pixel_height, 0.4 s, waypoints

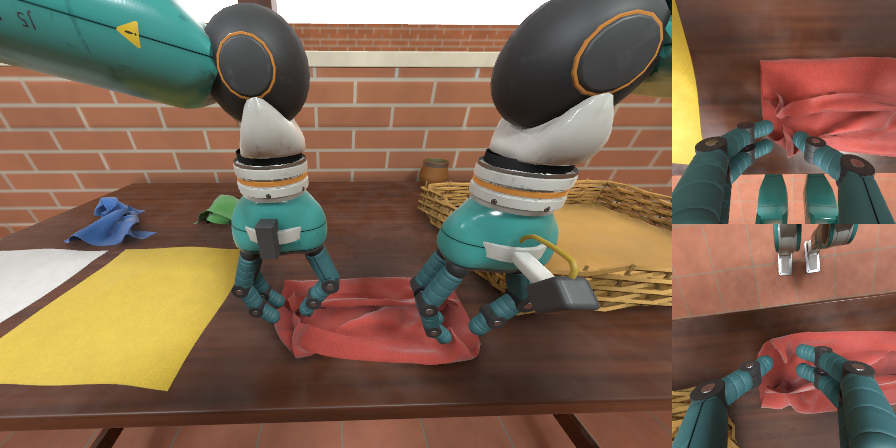R 137 215 165, 0 100 0, -100 0 4, 24, tips 0 -21 144, 12 21 146, -12 21 146. L -54 217 191, 0 100 0, 100 0 -4, 21, tips 0 18 144, 12 -20 146, -12 -20 146. Base. Head 0 29. Camera 260, 0 48 88, 100 0 0

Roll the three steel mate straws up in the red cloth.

R454334024500500500502t500498501i500501501m500501501 L292315024500500500502t500502501i500500501m500500501 B500500500
